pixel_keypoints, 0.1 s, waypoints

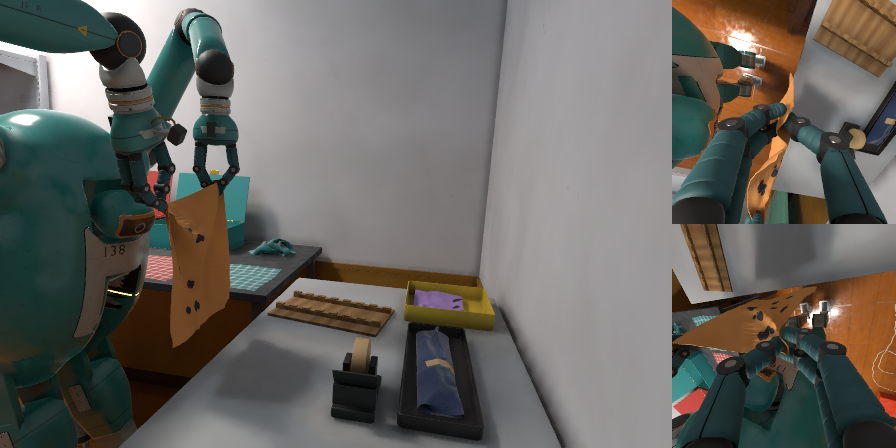R -288 -40 694, 1 86 52, -33 49 -81, 0, tips 0 -7 146, 12 5 148, -12 0 146. L -249 -78 905, -4 98 21, 100 4 2, 0, tips 0 5 146, 12 -5 147, -12 -5 148. Base. Camera 420, 5 -99 -17

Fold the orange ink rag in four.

R303351500326454503315464497t500517491i500484493m500492496 L380356501385443500376443500t500483491i500512495m500514493 B500500500
